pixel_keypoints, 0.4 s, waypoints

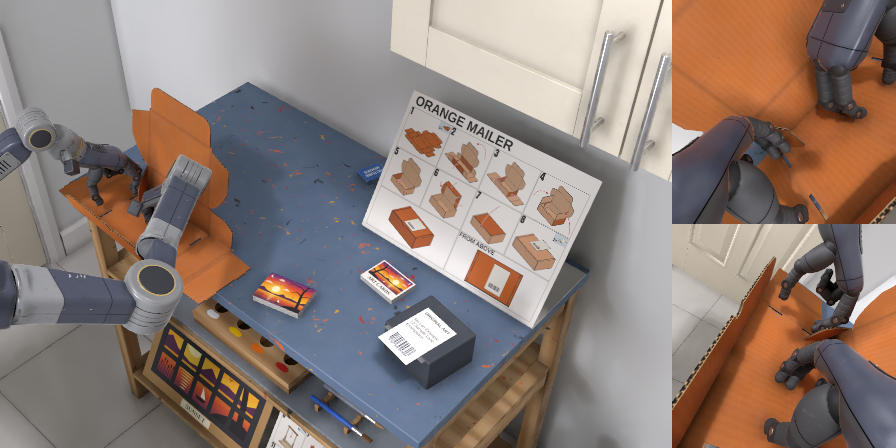R -353 15 1818, 0 74 68, -63 -52 57, 40, tips 14 19 124, 24 74 125, 6 74 125, -10 41 66, -22 39 59. L -463 -65 1874, 4 73 68, -86 38 -35, 60, tips 15 -9 124, 24 -83 125, 6 -85 125, -10 -40 66, -22 -39 60. Base. Camera 2039, 0 -74 -68

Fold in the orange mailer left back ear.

R321449504337525504322505502t500502500m500501501r500499501l500500500 L291397503284473504321451504t500500500i500500500m500500500r500500500l500500500 B500500500
